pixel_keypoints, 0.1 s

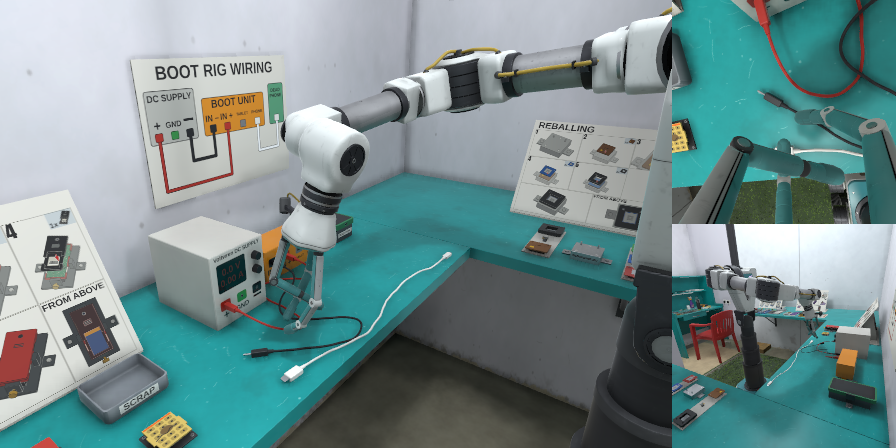R -88 157 724, -30 90 32, 94 23 23, 49, tips 0 53 155, 18 10 200, -18 10 200. Base. Camera 487, -1 -93 -38

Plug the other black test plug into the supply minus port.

R464548504422638502465649504i500500500m500500500 B500500500
